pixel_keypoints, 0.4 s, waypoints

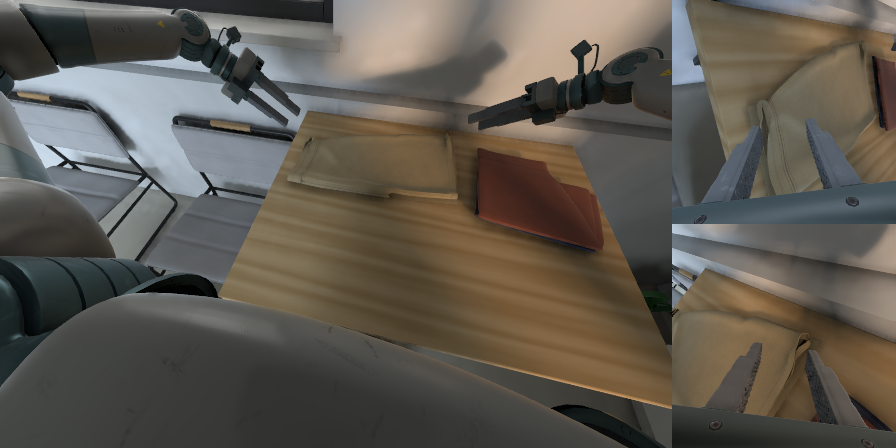R 401 -288 630, -58 -5 81, 81 3 58, 53. L -133 -308 638, 71 37 61, 69 -16 -71, 52. Base. Camera 501, 0 -51 -86

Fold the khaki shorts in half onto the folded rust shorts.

R692308468631341481645339480 L417285452465327467447346473 B500500500
